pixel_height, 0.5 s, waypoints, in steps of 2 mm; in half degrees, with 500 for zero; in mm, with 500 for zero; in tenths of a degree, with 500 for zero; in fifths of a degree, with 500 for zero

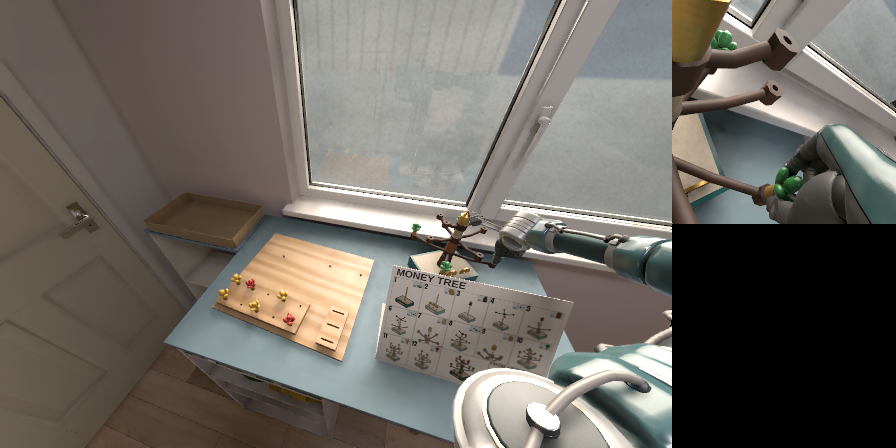R 514 547 476, 8 100 -3, 66 -3 75, 3, tips 16 34 124, 16 60 125, 6 45 62, -11 43 56, -22 42 51. Base. Head -30 40. Camera 1617, 0 64 77, 100 0 0

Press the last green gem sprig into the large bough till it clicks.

R497257535500500500501t500499500i500501500m500500499r500500501l500500500 B500500500
